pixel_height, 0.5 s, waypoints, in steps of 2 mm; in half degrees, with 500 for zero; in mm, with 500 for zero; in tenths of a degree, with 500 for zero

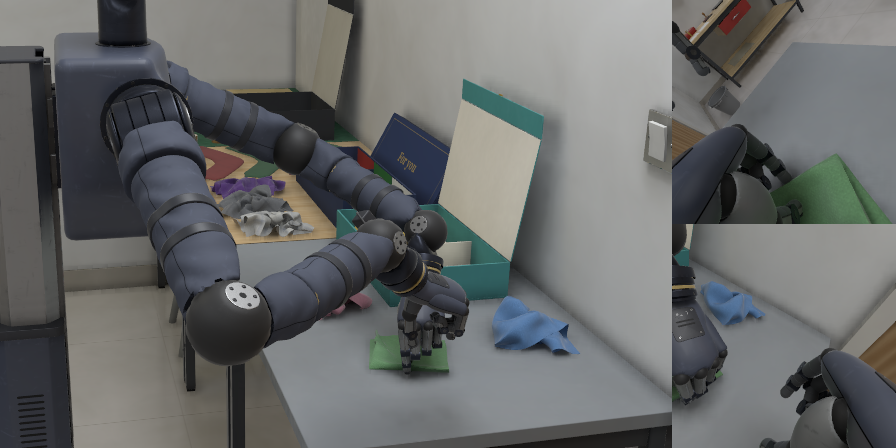R 159 629 1413, -1 96 27, 94 -8 34, 29, tips 15 16 125, 15 77 126, 6 43 74, -10 40 66, -21 39 59. L 137 740 1555, 0 100 -1, 12 1 99, 9, tips 15 -30 124, 16 -63 125, 7 -44 74, -10 -40 66, -21 -39 59. Base. Camera 1556, 1 31 95, 100 -2 0

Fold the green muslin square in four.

R432335463500500500499t500500500i500499500m500500500l499500500 L407361406500500500491t500493501i501508500m500500500r500500500l500500501 B500500500
